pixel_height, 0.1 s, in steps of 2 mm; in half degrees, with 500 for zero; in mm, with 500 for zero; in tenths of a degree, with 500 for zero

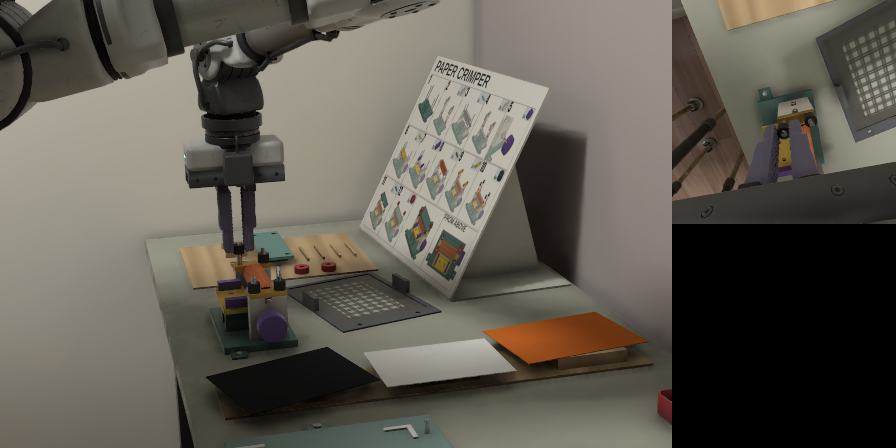R -127 373 1275, 0 100 0, 97 0 22, 13. Base. Camera 1191, -1 27 96, 100 3 0

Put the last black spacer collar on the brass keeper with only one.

R236240409500500500497 B500500500
